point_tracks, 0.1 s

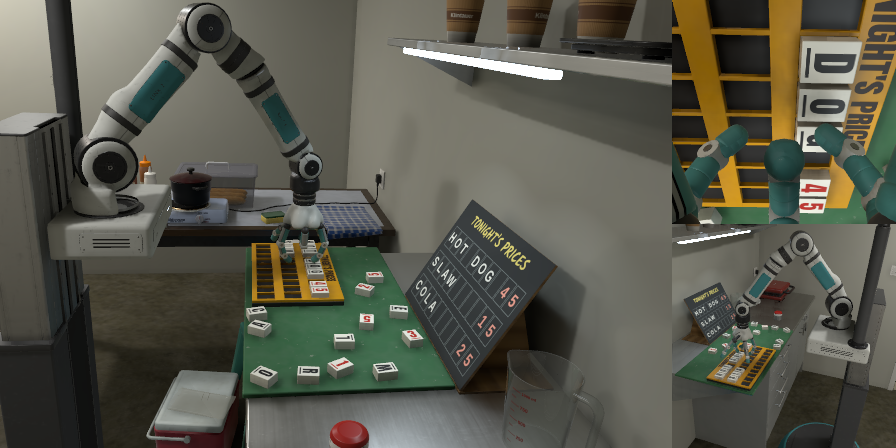R -91 86 1533, -6 94 33, 70 27 -66, 99, tips 0 -119 127, 112 -36 129, 19 26 147, 13 -17 93, -35 -12 147. Base. Camera 653, 5 -95 -32
0: (302.8, 212.4, 1.494)
1: (286.8, 248.2, 1.572)
2: (316.2, 261.8, 1.494)
3: (0.000, -0.119, 0.127)
4: (0.112, -0.036, 0.129)
5: (0.019, 0.026, 0.147)
6: (0.013, -0.017, 0.093)
7: (-0.035, -0.012, 0.147)
base: (0.000, 0.000, 0.000)

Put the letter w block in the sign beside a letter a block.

0: (310.5, 219.7, 1.440)
1: (293.5, 256.8, 1.517)
2: (324.9, 270.8, 1.440)
3: (0.000, -0.118, 0.127)
4: (0.112, -0.036, 0.130)
5: (0.019, 0.026, 0.146)
6: (0.013, -0.016, 0.093)
